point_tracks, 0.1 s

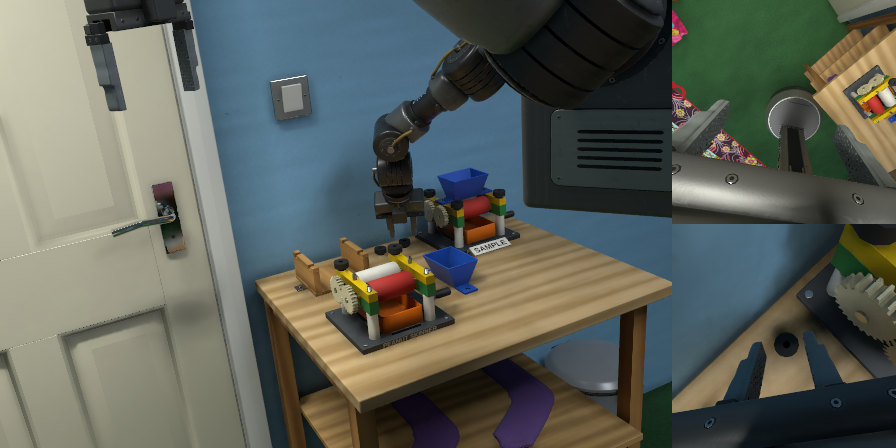R 160 16 1564, 16 65 74, 99 -7 -15, 40. L -216 -160 784, 12 93 34, 52 -35 78, 110. Base. Camera 611, -12 -93 -34
0: (397.4, 195.5, 1.475)
1: (389.4, 230.6, 1.569)
2: (414.7, 228.8, 1.560)
10: (131.8, -17.2, 0.743)
11: (191.9, 79.3, 0.834)
12: (111.4, 100.2, 0.733)
base: (0.000, 0.000, 0.000)

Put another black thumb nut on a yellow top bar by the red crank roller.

0: (397.4, 195.6, 1.475)
1: (387.4, 230.7, 1.569)
2: (416.6, 228.8, 1.559)
10: (131.6, -17.1, 0.743)
11: (191.7, 79.3, 0.834)
12: (111.2, 100.3, 0.733)
